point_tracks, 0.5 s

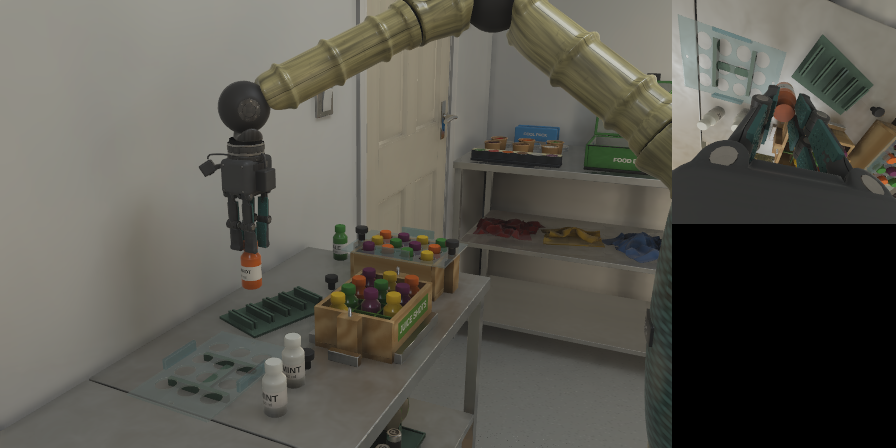R -153 26 1161, 0 95 30, 47 -26 84, 24. Base. Camera 1399, -1 -95 -30
0: (246.0, 171.3, 1.126)
1: (241.6, 241.2, 1.143)
2: (255.8, 234.2, 1.180)
base: (0.000, 0.000, 0.000)

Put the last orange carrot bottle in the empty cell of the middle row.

0: (319.9, 164.3, 1.111)
1: (315.6, 234.9, 1.129)
2: (326.5, 228.7, 1.162)
